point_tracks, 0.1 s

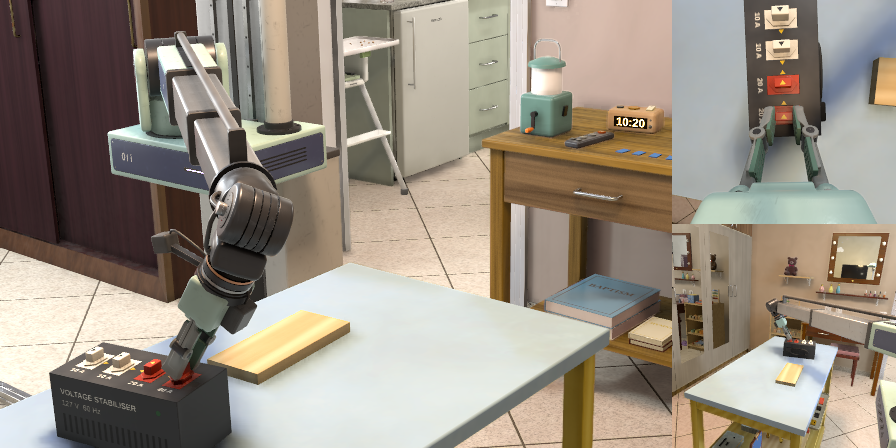R -188 168 1379, -42 76 50, 49 -27 83, 22. Base. Camera 686, -4 -95 -30
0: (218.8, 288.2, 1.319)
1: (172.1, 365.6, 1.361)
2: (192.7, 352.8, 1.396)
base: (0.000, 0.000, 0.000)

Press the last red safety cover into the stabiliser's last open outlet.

0: (219.4, 296.8, 1.322)
1: (178.3, 370.4, 1.374)
2: (188.2, 364.2, 1.390)
